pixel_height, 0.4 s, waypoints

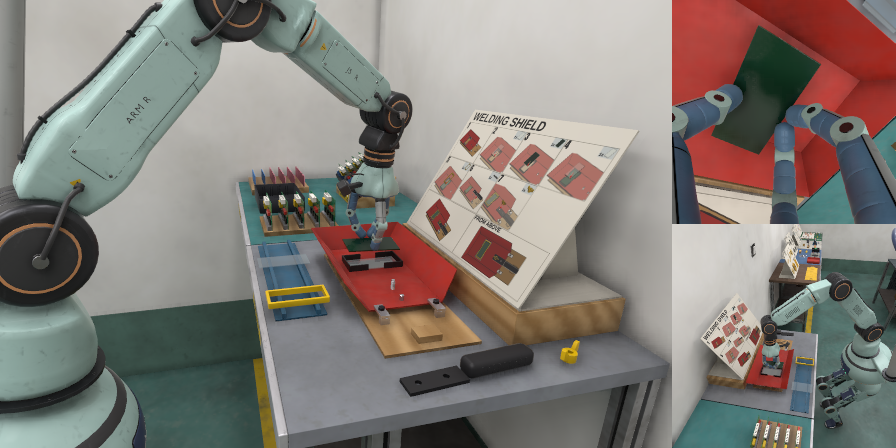R 69 304 856, -9 99 10, -25 -12 96, 29, tips 0 -46 147, 9 6 147, -9 6 147. Base. Camera 390, 0 32 95, 100 -1 0

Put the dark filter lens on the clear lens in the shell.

R368234079499500500485t500511498i500495498m501494498 B500500500
